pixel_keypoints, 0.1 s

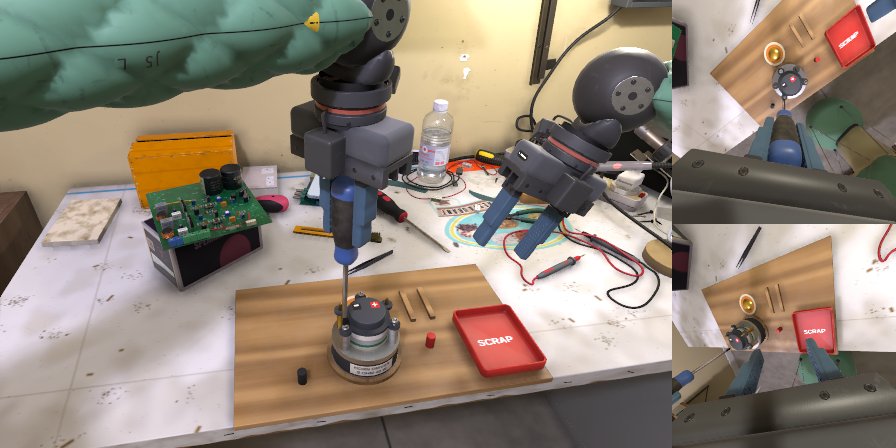R 215 22 575, -42 79 44, 89 27 37, 60. L 11 2 470, -1 83 56, 76 37 -54, 29. Camera 1261, 1 -83 -56

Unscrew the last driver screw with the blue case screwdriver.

R727405500 L513337501513509513506494490
